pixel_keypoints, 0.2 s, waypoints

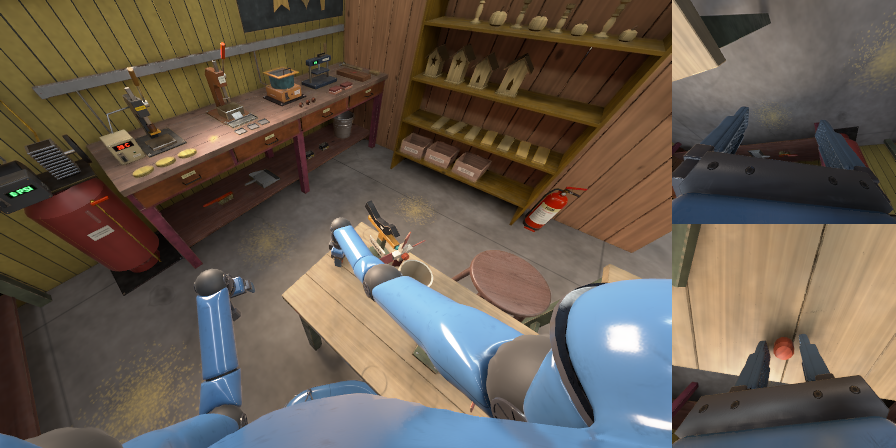R 18 158 997, 0 65 76, -32 72 -62, 42. L -351 248 797, -9 41 91, -93 29 -22, 94. Base. Camera 877, 0 -65 -76

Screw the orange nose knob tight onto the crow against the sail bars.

R503529502505543502501560502 L389595499 B500500500
